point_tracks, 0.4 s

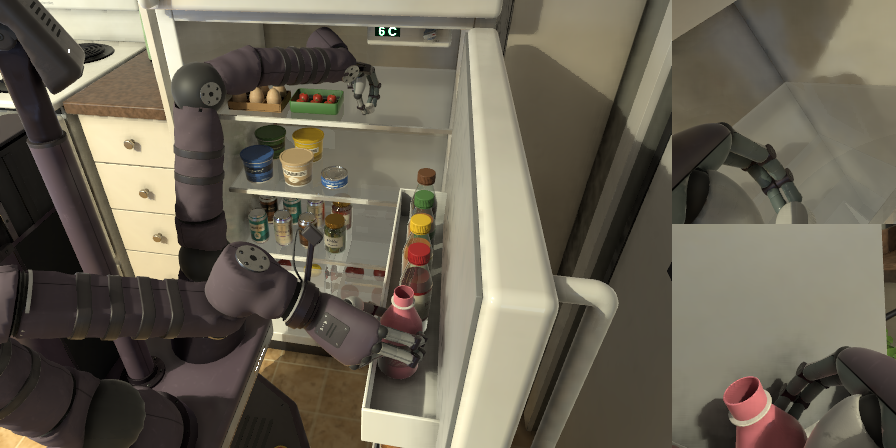R 93 152 731, 64 21 74, 60 46 -65, 55, tips 15 6 140, 23 76 141, 6 76 141, -9 37 57, -23 35 52. L 88 -324 1355, 20 70 69, -49 68 -55, 26, tips 15 -21 139, 24 -62 140, 7 -63 140, -9 -36 58, -23 -35 52. Camera 585, -2 -80 -59
0: (347.2, 321.0, 0.643)
1: (381.3, 311.2, 0.755)
2: (415.7, 341.3, 0.706)
3: (0.015, 0.006, 0.140)
4: (0.023, 0.076, 0.141)
5: (0.006, 0.076, 0.141)
6: (-0.009, 0.037, 0.057)
7: (-0.023, 0.035, 0.052)
10: (359.7, 64.8, 1.273)
11: (363.1, 109.6, 1.342)
12: (370.7, 100.5, 1.368)
13: (0.015, -0.021, 0.139)
14: (0.024, -0.062, 0.140)
15: (0.007, -0.063, 0.140)
16: (-0.009, -0.036, 0.058)
17: (-0.023, -0.035, 0.052)

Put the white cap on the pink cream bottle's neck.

0: (347.7, 321.6, 0.643)
1: (384.7, 314.5, 0.751)
2: (412.3, 338.8, 0.712)
3: (0.017, 0.035, 0.136)
4: (0.022, 0.060, 0.137)
5: (0.006, 0.060, 0.136)
7: (-0.023, 0.035, 0.053)
10: (361.0, 72.0, 1.217)
11: (365.7, 116.8, 1.291)
12: (371.1, 110.2, 1.308)
13: (0.016, -0.036, 0.136)
14: (0.022, -0.055, 0.138)
15: (0.006, -0.056, 0.138)
